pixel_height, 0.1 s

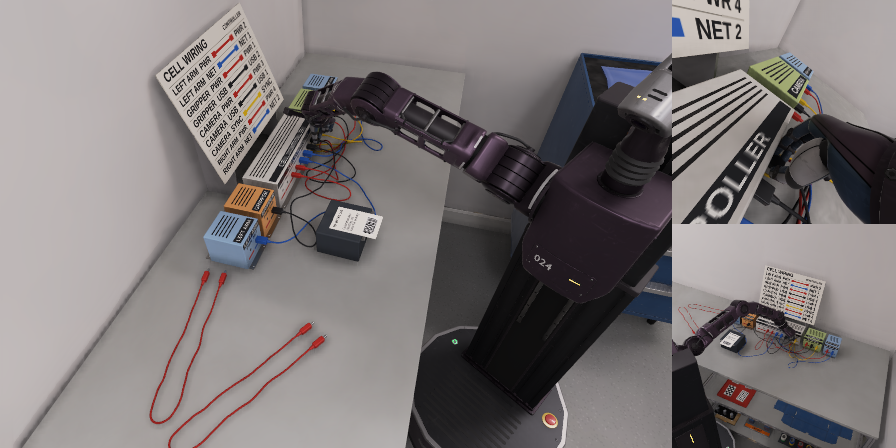R -60 776 1077, -13 99 3, 28 0 96, 11, tips 12 27 105, 22 51 106, 7 51 105, -8 35 47, -18 34 43. Base. Camera 831, 0 73 68, 100 0 0

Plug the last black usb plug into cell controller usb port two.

R313137055500500501489t504525490i496485494m498489495r500500500l501499501 B500500500
